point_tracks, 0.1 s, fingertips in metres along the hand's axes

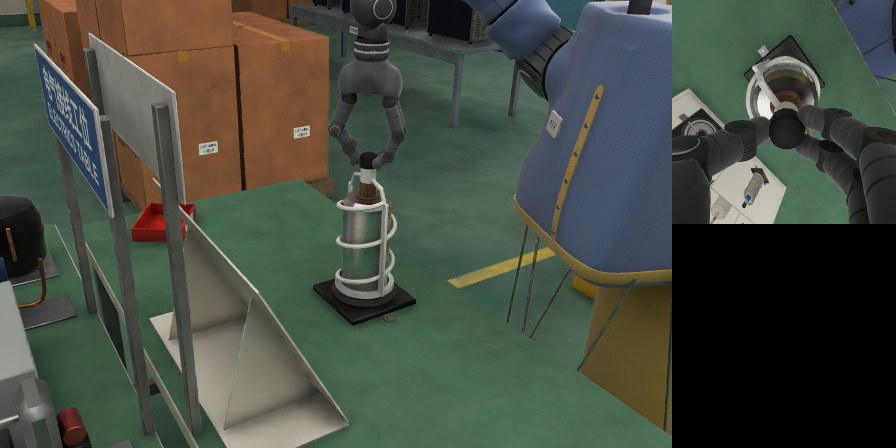R 58 -126 1195, -1 90 43, 98 9 -15, 21, tips 0 -22 175, 15 21 177, -15 21 177. Camera 720, 1 -90 -44
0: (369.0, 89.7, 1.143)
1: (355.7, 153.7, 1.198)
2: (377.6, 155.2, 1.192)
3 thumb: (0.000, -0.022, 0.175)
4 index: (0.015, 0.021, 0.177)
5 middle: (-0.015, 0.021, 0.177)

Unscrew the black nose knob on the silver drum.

0: (370.1, 88.5, 1.144)
1: (360.9, 153.9, 1.191)
2: (374.4, 152.9, 1.198)
3 thumb: (0.000, 0.005, 0.162)
4 index: (0.015, 0.000, 0.168)
5 middle: (-0.015, 0.000, 0.168)
